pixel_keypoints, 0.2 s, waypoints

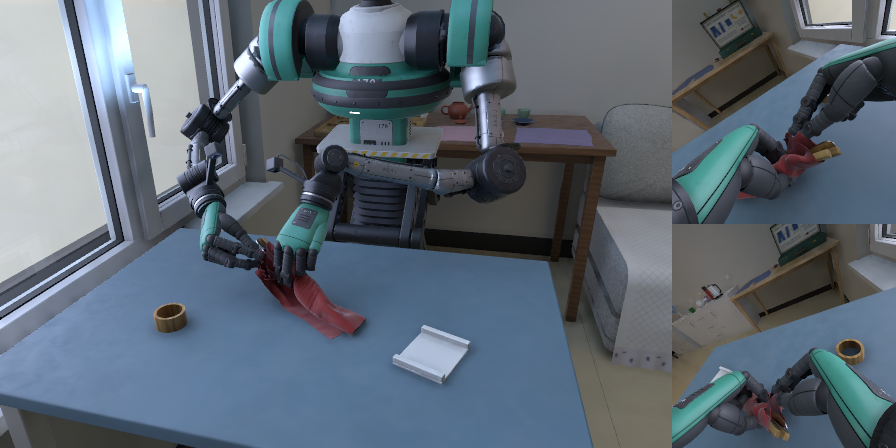R -142 59 877, 85 53 -6, -39 53 -76, 0, tips 14 39 126, 24 48 125, 7 51 127, -10 43 56, -22 42 51. L -87 96 891, -14 88 45, 35 -38 86, 0, tips 15 -36 124, 24 -50 125, 5 -49 126, -10 -43 56, -22 -42 50. Base. Camera 478, -3 -92 -39

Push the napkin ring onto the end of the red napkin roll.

R361508505420556505414566505t502515495i498496498m499492496r499500500l501499501 L454494506452580504448587504t501487496i498507497m500507496r500500500l501501501 B500500500
